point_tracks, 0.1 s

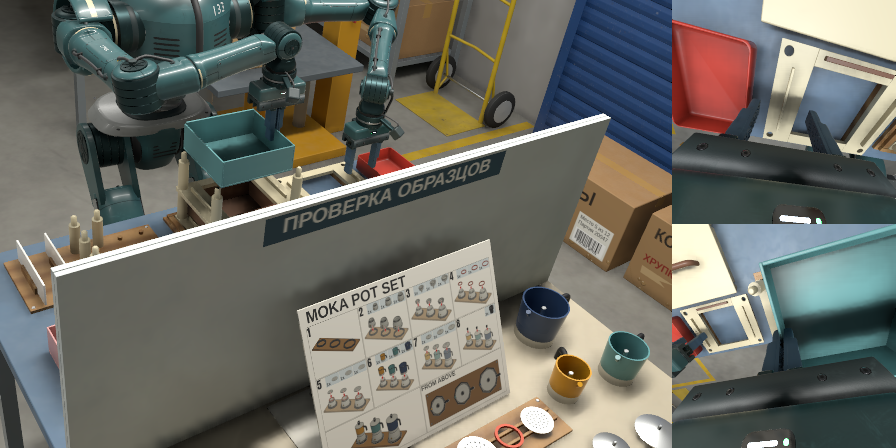R -134 -191 1666, -14 81 57, -80 25 -54, 3. L 60 -146 1952, -15 80 58, -80 25 -55, 64. Base. Camera 1067, 14 -80 -58
0: (277.1, 80.8, 1.597)
1: (276.0, 131.5, 1.672)
2: (266.9, 133.5, 1.659)
10: (367.6, 121.8, 1.883)
11: (345.9, 167.8, 1.929)
12: (372.5, 160.7, 1.975)
base: (0.000, 0.000, 0.000)

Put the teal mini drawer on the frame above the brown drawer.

0: (277.9, 76.4, 1.616)
1: (276.1, 126.9, 1.690)
2: (268.2, 128.6, 1.679)
10: (367.7, 121.7, 1.883)
11: (346.0, 167.8, 1.929)
12: (372.5, 160.6, 1.976)
